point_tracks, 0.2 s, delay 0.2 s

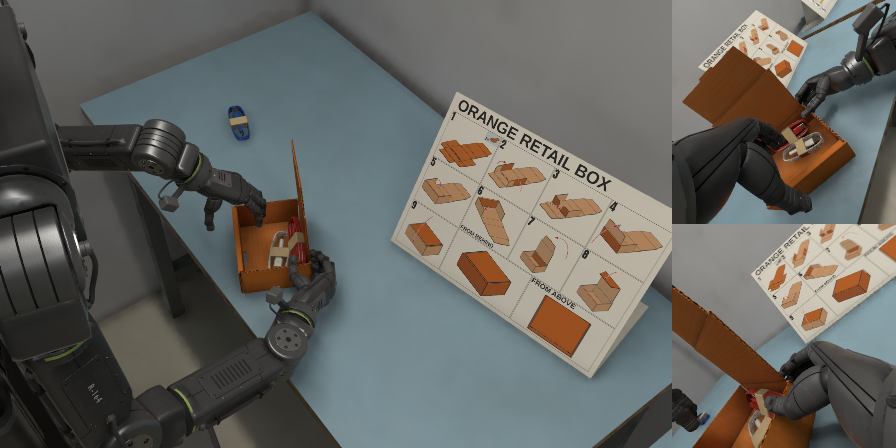R -54 61 1300, -35 -59 73, 94 -23 27, 22, tips 16 22 105, 18 56 105, 4 56 105, -11 57 102, -23 58 92. L -173 -2 1291, 0 66 75, -99 11 -9, 69, tips 13 1 105, 17 -81 105, 3 -80 105, -11 -81 102, -23 -81 90. Base. Camera 1878, 0 -66 -75
0: (327.5, 304.8, 1.212)
1: (292.1, 261.3, 1.294)
2: (315.1, 255.5, 1.306)
3: (0.016, 0.022, 0.105)
4: (0.018, 0.056, 0.105)
5: (0.004, 0.056, 0.105)
6: (-0.011, 0.057, 0.102)
7: (-0.023, 0.058, 0.092)
10: (225.7, 172.1, 1.201)
11: (207.5, 224.8, 1.287)
12: (259.6, 219.1, 1.295)
13: (0.013, 0.001, 0.105)
14: (0.017, -0.081, 0.105)
15: (0.003, -0.080, 0.105)
16: (-0.011, -0.081, 0.102)
17: (-0.023, -0.081, 0.090)
base: (0.000, 0.000, 0.000)

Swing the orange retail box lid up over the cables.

0: (327.3, 305.8, 1.215)
1: (293.3, 262.1, 1.298)
2: (313.7, 256.8, 1.308)
3: (0.000, 0.025, 0.103)
4: (0.017, 0.056, 0.105)
5: (0.004, 0.055, 0.105)
7: (-0.023, 0.059, 0.092)
10: (232.9, 178.8, 1.210)
11: (213.5, 229.9, 1.297)
12: (265.4, 224.9, 1.305)
14: (0.017, -0.080, 0.105)
17: (-0.023, -0.080, 0.089)
